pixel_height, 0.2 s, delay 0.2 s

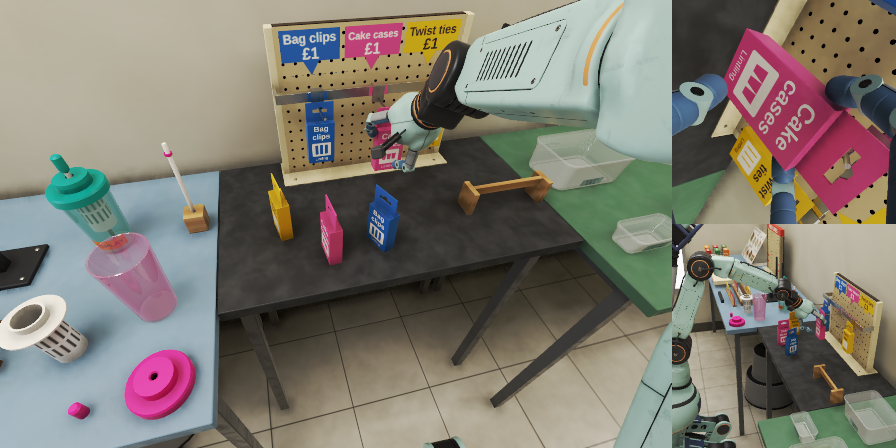R 113 343 565, -18 72 67, -17 -69 70, 68, tips 0 -49 147, 37 18 147, -32 18 147. Base. Camera 517, 0 72 69, 100 0 0

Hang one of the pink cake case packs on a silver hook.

R389135169499498500485t500501500i492499499m510498498 B500500500
